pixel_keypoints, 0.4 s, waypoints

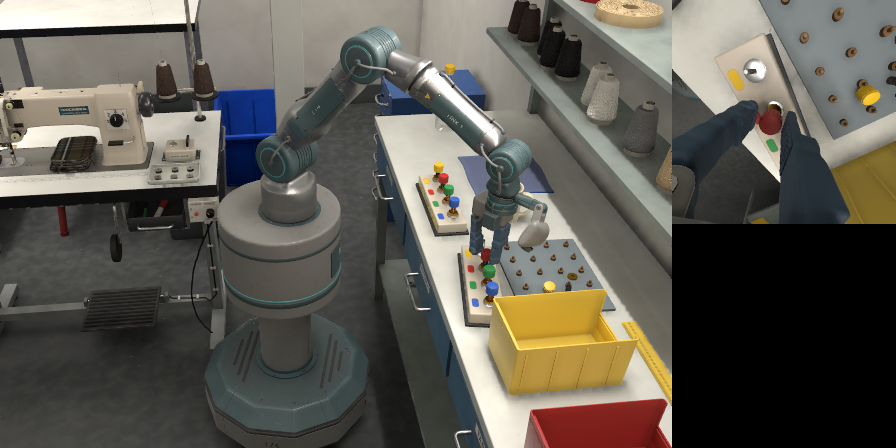R 355 76 1574, -1 83 56, 72 39 -57, 33. Camera 1025, 0 -83 -56

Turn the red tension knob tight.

R663477507644544494666541519
